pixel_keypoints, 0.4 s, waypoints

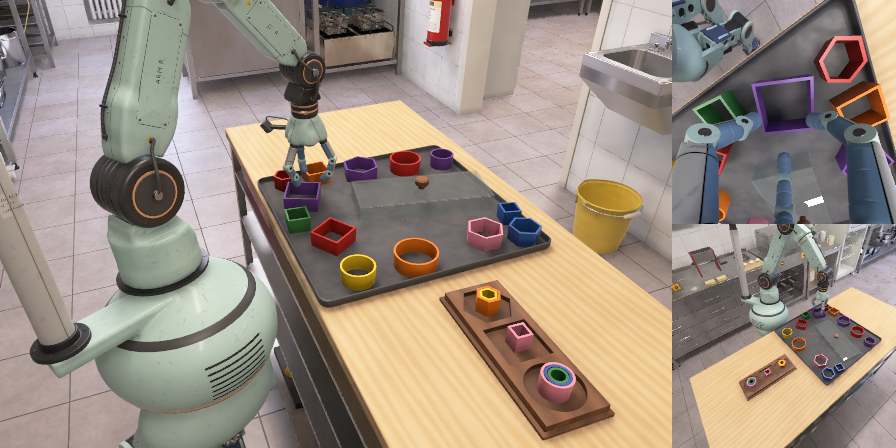R -64 -114 1278, 2 83 55, 65 -43 62, 58, tips 0 -37 146, 32 18 147, -32 19 146. Base. Camera 705, -1 -83 -56

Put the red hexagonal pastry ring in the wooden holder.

R444338552435417549459398551t500500500i500500500m500499500 B500500500
